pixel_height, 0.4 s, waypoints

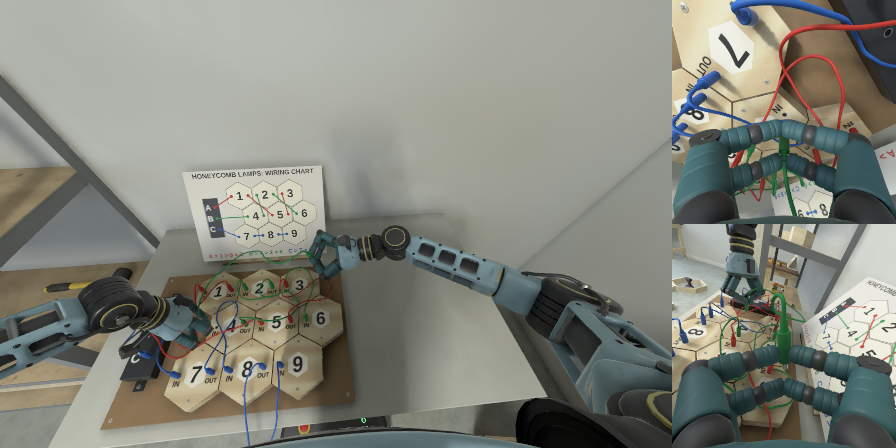R -70 486 316, -96 28 -1, -10 -28 95, 5, tips 18 -10 107, 19 11 107, -19 5 107, -19 -5 107. L -328 573 183, 16 97 16, -76 2 65, 0, tips 19 4 110, 19 -7 111, -19 -8 109, -19 9 109. Base. Head -5 48. Camera 671, 0 74 67, 100 0 0

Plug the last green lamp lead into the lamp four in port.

R308257185500500500495t500506496i500489492m500490492r500510492 L201323098500499500500t500494496i500509493m500507495r500494496 B500500500
